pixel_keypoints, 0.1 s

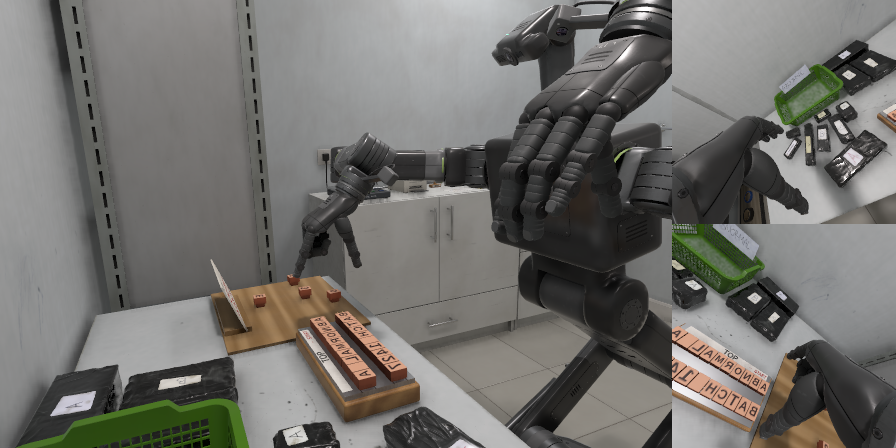R -16 80 821, 5 98 22, -93 12 -34, 72, tips 15 -13 123, 15 106 124, 7 43 74, -10 40 66, -21 39 59. L 189 -10 371, 5 98 21, 92 -13 36, 96, tips 15 12 123, 21 -106 124, 4 -106 125, -13 -107 122, -28 -104 102. Base. Camera 415, -5 -98 -21

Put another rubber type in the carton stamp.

R484462510509552508466562511t500500500i500499500m500500499r500500500l499500499 L733257499 B500500500
